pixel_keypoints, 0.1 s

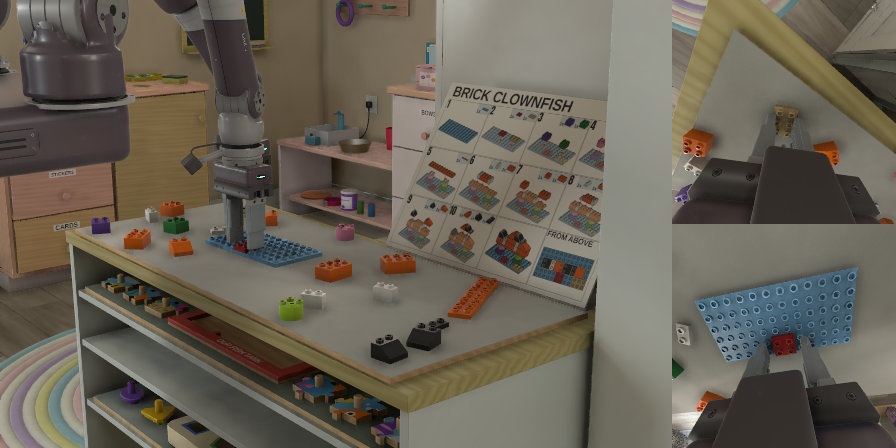R -147 22 1653, 1 97 25, 66 18 -73, 46. L -172 -37 1907, 1 97 25, 89 10 -44, 24. Base. Camera 472, -1 -97 -25

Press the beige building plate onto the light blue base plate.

R406410500 L406374500412470503403468497 B500500500
